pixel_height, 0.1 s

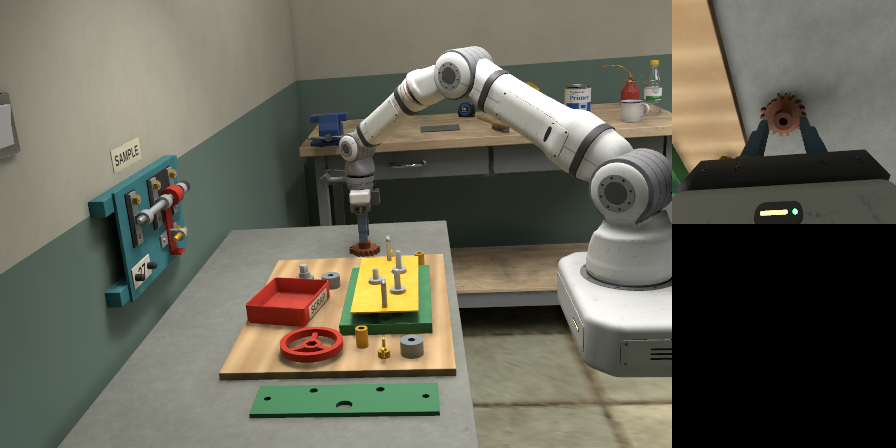R 27 541 1694, 0 100 0, 10 0 99, 44. Base. Camera 589, -2 29 96, 100 8 0

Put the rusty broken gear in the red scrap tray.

R363238035 B500500500
